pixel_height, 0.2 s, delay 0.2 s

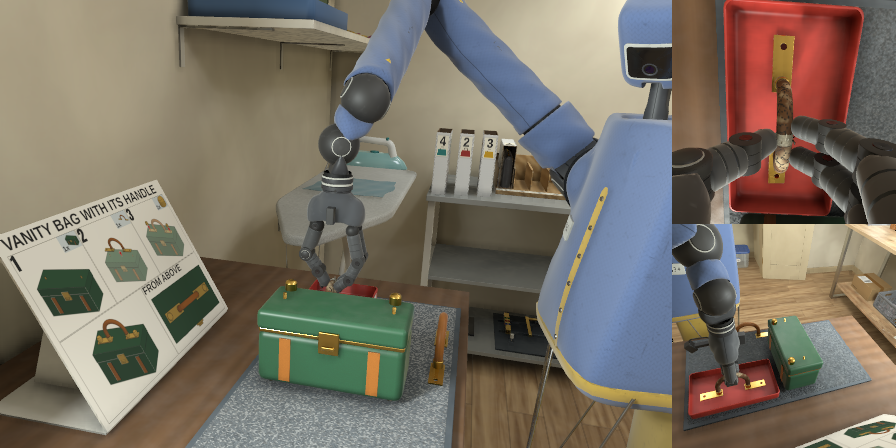R 12 399 1023, 0 100 0, 97 0 -24, 10, tips 0 -17 176, 15 15 178, -15 16 178. Camera 496, 1 27 96, 100 -5 0

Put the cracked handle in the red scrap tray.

R332278096500500500512t500493500i500508500m500508500
